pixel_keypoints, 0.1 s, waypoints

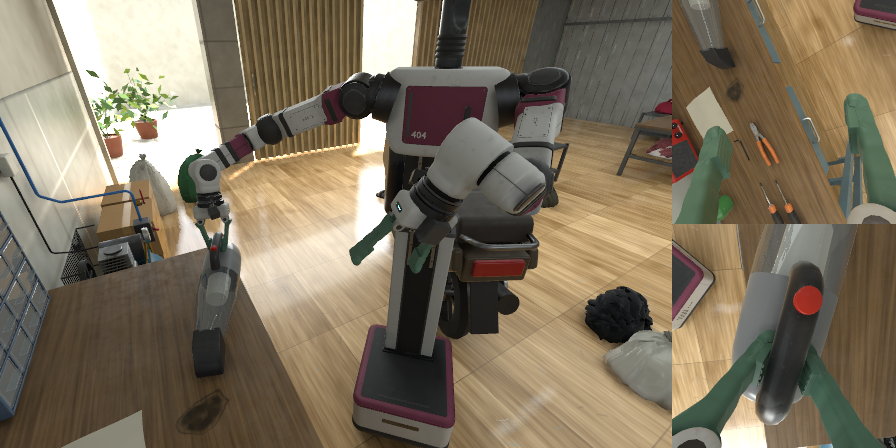R -331 65 902, 6 96 26, -98 11 -15, 12. L 83 57 522, -41 70 59, 89 17 42, 100. Camera 639, -1 -87 -48

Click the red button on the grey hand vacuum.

R379483516389544511382545513 L596470500581557499520542499
